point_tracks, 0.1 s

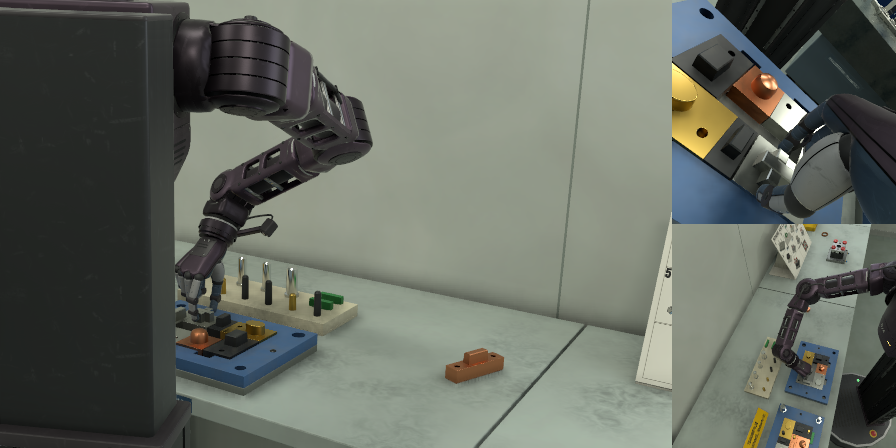R -213 140 1451, -3 97 25, -50 20 -84, 21, tips 12 16 104, 13 62 105, 5 37 53, -8 36 47, -18 36 42. Base. Camera 1371, 3 -97 -25
0: (202.7, 237.9, 1.421)
1: (211.0, 306.0, 1.468)
2: (195.3, 313.1, 1.433)
3: (0.012, 0.016, 0.104)
4: (0.013, 0.062, 0.105)
5: (0.005, 0.037, 0.053)
6: (-0.008, 0.036, 0.047)
7: (-0.018, 0.036, 0.042)
base: (0.000, 0.000, 0.000)

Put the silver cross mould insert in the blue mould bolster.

0: (207.5, 231.3, 1.416)
1: (218.6, 298.6, 1.468)
2: (196.0, 307.6, 1.424)
3: (0.012, 0.007, 0.104)
4: (0.012, 0.071, 0.105)
5: (0.005, 0.037, 0.059)
6: (-0.008, 0.034, 0.051)
7: (-0.018, 0.034, 0.046)
